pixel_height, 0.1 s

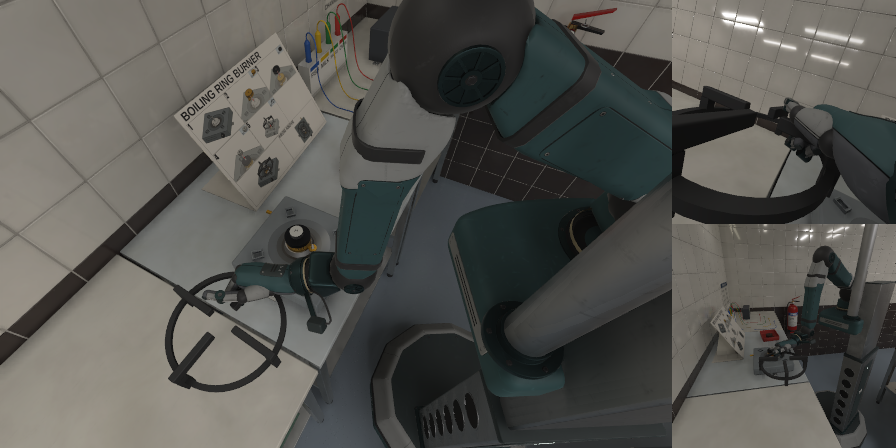R -197 569 222, -58 77 -26, -80 -48 37, 0, tips 55 100 78, 22 41 71, 5 43 62. Base. Camera 705, -2 81 58, 100 3 0

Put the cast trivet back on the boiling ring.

R251281137499511500500t508497501i501501493m501504493 B500500500
